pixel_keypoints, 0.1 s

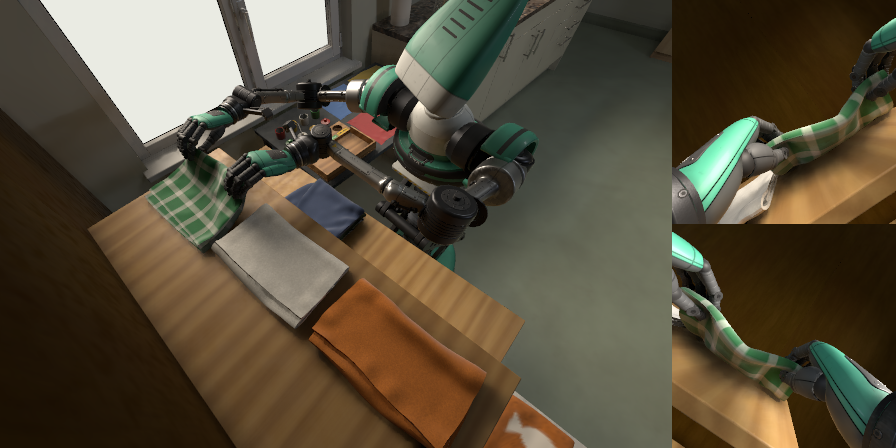R -348 -170 776, -36 92 12, -38 -2 -92, 0, tips 17 62 119, 21 77 126, 4 76 125, -13 72 121, -28 74 109. L -219 -77 694, -62 73 27, 54 14 83, 0, tips 17 -60 120, 21 -75 125, 4 -74 125, -13 -72 122, -28 -74 109. Base. Camera 949, -6 -58 -81

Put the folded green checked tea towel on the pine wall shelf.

R381333506369401506363398507t501510494i500487498m500494498r500500500l500500500 L434387505409450507403448507t501487493i500510499m500506499r500500500l500500500 B500500500
